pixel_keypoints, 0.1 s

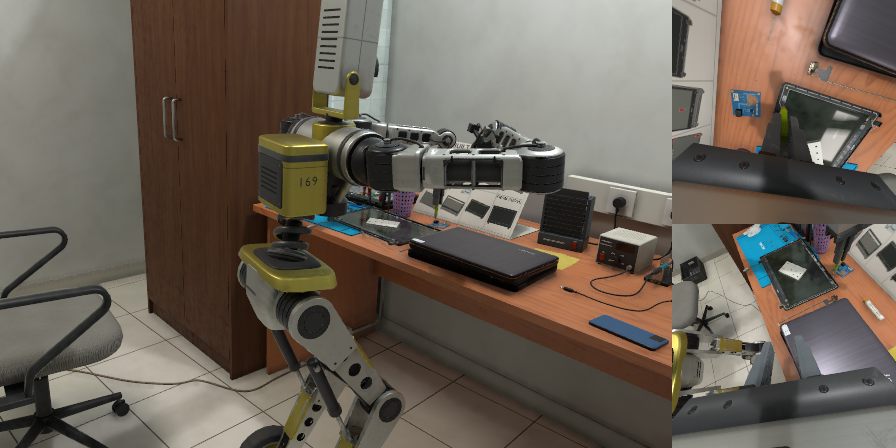R 310 -108 1515, -38 48 79, 87 -11 48, 30. L 339 -77 1898, -6 95 30, -68 18 -71, 10. Base. Camera 1320, 4 -96 -29

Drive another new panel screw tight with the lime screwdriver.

R640400500 L604413500597465504602465496
